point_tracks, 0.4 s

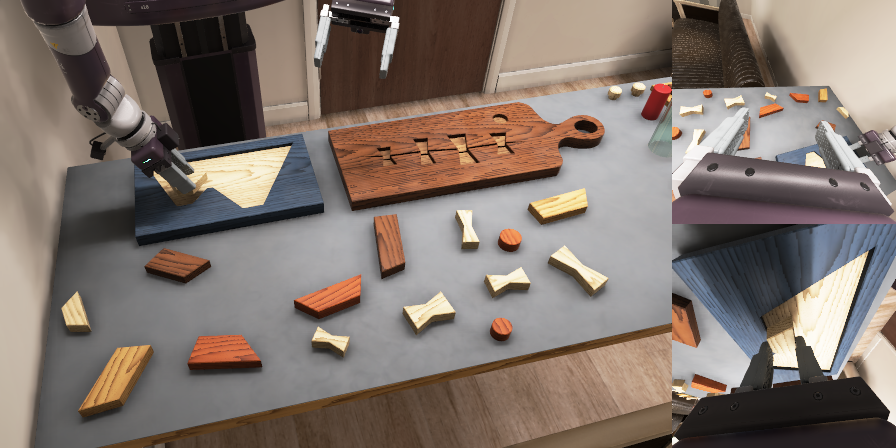R -282 -86 1086, 43 52 74, -22 -73 64, 33. L 24 -255 918, -19 96 -21, -98 -19 5, 94. Base. Camera 828, -1 -66 -75
0: (141.2, 136.6, 0.997)
1: (185.1, 187.0, 1.069)
2: (183.5, 167.6, 1.103)
10: (364.3, -5.3, 0.943)
11: (315.1, 55.1, 0.921)
12: (385.9, 67.6, 0.915)
base: (0.000, 0.000, 0.000)

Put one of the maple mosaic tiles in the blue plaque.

0: (141.5, 137.7, 0.999)
1: (185.2, 185.8, 1.075)
2: (183.6, 170.1, 1.103)
10: (364.3, -5.2, 0.943)
11: (315.1, 55.2, 0.921)
12: (385.9, 67.6, 0.915)
